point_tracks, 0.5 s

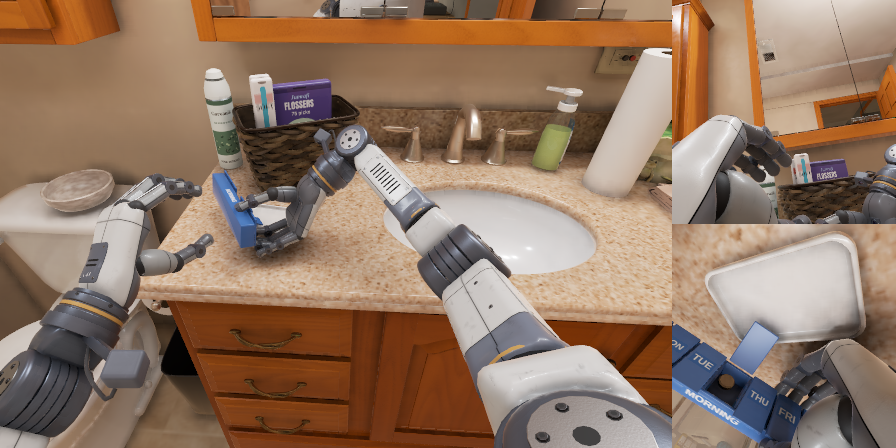R -151 -5 600, -94 22 -27, 1 79 61, 37, tips 14 18 124, 21 71 125, 4 70 125, -13 69 122, -28 88 110. L -174 -8 442, 47 -27 84, 21 96 19, 47, tips 15 -16 124, 21 -78 125, 4 -78 125, -12 -78 122, -27 -80 109. Head -41 37. Camera 1296, 0 -80 -60
0: (313.2, 205.2, 0.633)
1: (242.6, 206.0, 0.582)
2: (248.1, 233.0, 0.617)
3: (0.014, 0.018, 0.124)
4: (0.021, 0.071, 0.125)
5: (0.004, 0.070, 0.125)
6: (-0.013, 0.069, 0.122)
7: (-0.028, 0.088, 0.110)
10: (95.6, 248.4, 0.341)
11: (203.0, 241.7, 0.448)
12: (187.6, 190.3, 0.436)
13: (0.015, -0.016, 0.124)
14: (0.021, -0.078, 0.125)
15: (0.004, -0.078, 0.125)
16: (-0.012, -0.078, 0.122)
17: (-0.027, -0.080, 0.109)
head: (-0.722, 0.647)

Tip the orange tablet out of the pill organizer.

0: (316.0, 210.1, 0.642)
1: (248.2, 206.2, 0.589)
2: (248.8, 227.0, 0.612)
3: (0.015, 0.046, 0.117)
4: (0.021, 0.055, 0.121)
5: (0.004, 0.062, 0.123)
6: (-0.012, 0.065, 0.121)
7: (-0.028, 0.089, 0.110)
10: (95.7, 248.7, 0.341)
11: (203.0, 241.6, 0.448)
12: (187.5, 190.3, 0.436)
15: (0.004, -0.077, 0.125)
head: (-0.722, 0.650)
